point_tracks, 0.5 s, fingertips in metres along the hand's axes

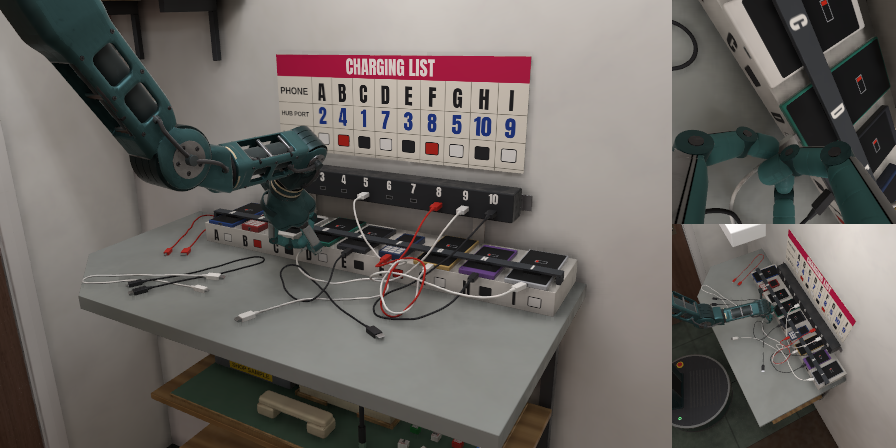R -54 41 1233, 30 65 69, 95 -25 -17, 12, tips 0 -14 137, -12 -7 124, -14 8 137. Base. Camera 491, -3 -94 -33
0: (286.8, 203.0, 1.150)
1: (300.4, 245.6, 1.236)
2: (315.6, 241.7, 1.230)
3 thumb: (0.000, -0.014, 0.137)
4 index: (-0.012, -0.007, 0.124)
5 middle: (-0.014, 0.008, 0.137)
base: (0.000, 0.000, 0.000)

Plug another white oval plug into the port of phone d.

0: (280.6, 217.3, 1.141)
1: (306.5, 240.8, 1.243)
2: (315.1, 237.4, 1.237)
3 thumb: (0.000, 0.003, 0.124)
4 index: (-0.012, -0.007, 0.123)
5 middle: (0.007, -0.004, 0.119)
base: (0.000, 0.000, 0.001)
